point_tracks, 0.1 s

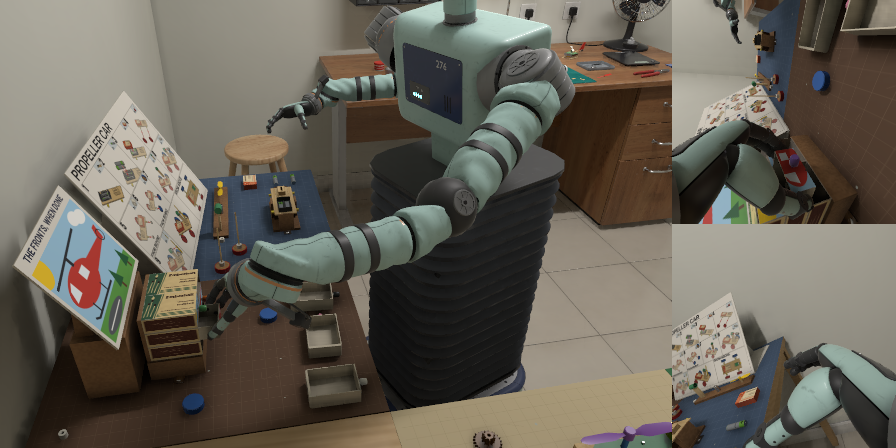R -133 -265 1484, -8 75 -66, -99 0 12, 81, tips 13 -10 103, 18 89 104, 3 90 105. L -187 146 836, -60 73 32, 17 51 -84, 47, tips 12 -8 104, 18 -67 105, 4 -68 105. Base. Camera 637, -1 -85 -52
0: (291.8, 99.7, 1.563)
1: (304.3, 125.7, 1.478)
2: (268.1, 126.5, 1.490)
3: (0.013, -0.010, 0.103)
4: (0.018, 0.089, 0.104)
5: (0.003, 0.090, 0.105)
10: (256.1, 262.3, 0.797)
11: (212.9, 332.6, 0.808)
12: (213.7, 303.9, 0.864)
13: (0.012, -0.008, 0.104)
14: (0.018, -0.067, 0.105)
15: (0.004, -0.068, 0.105)
base: (0.000, 0.000, 0.000)

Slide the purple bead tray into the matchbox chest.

0: (292.0, 99.7, 1.563)
1: (304.5, 125.6, 1.478)
2: (268.3, 126.4, 1.489)
10: (255.0, 261.8, 0.797)
11: (211.8, 332.6, 0.807)
12: (212.6, 303.4, 0.865)
13: (0.012, -0.006, 0.104)
14: (0.018, -0.068, 0.105)
15: (0.004, -0.069, 0.105)
base: (0.000, 0.000, -0.001)
